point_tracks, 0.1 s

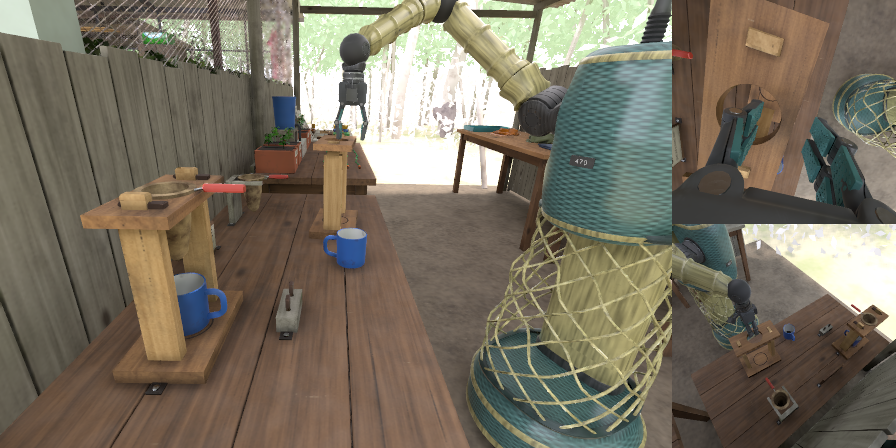R 47 -279 1044, -3 94 35, 99 7 -10, 60. Base. Camera 1187, 2 -93 -36
0: (352.0, 91.1, 1.002)
1: (337.2, 132.3, 1.048)
2: (363.1, 133.4, 1.040)
base: (0.000, 0.000, 0.000)

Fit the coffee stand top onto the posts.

0: (351.9, 91.2, 1.002)
1: (337.2, 132.3, 1.049)
2: (363.1, 133.5, 1.041)
